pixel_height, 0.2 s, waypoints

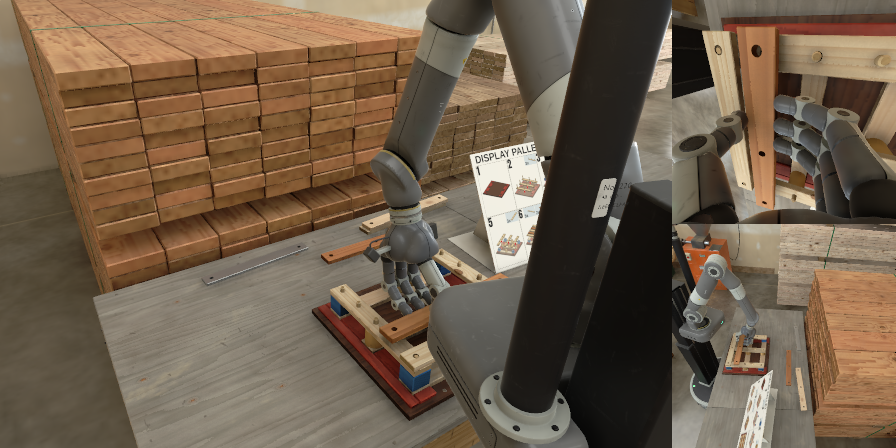R 160 603 765, 17 96 -23, -50 28 82, 34, tips 0 -60 177, 30 -4 167, 0 -4 167, -30 -3 166. Base. Camera 701, 0 48 88, 100 0 0

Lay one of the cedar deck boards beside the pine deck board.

R417305098500500500485t500519500i500495497m500494496r500494497 B500500500
